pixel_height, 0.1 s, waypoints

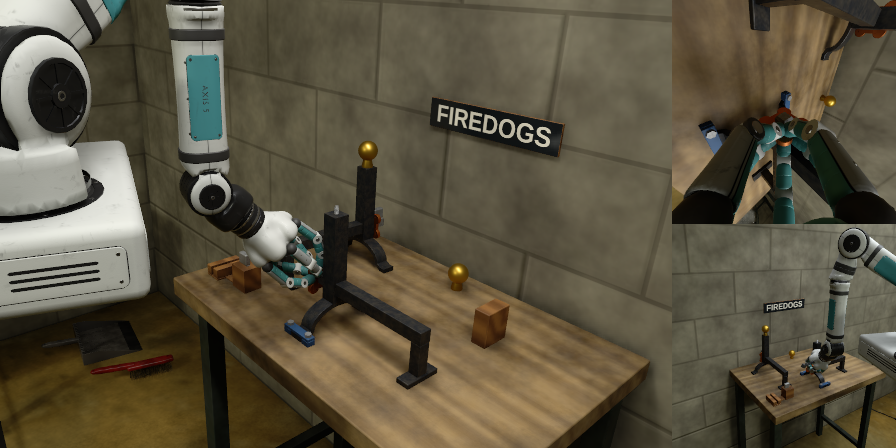R -31 483 950, 65 69 31, 76 -55 -36, 8, tips 0 -9 145, 9 -3 146, 10 13 146, -6 8 147, -16 -5 146. Base. Camera 582, 1 38 92, 100 -3 0

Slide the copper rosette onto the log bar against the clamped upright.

R310268100501500500514t499522484i471511474m478474474r523470467l531515474 B500500500
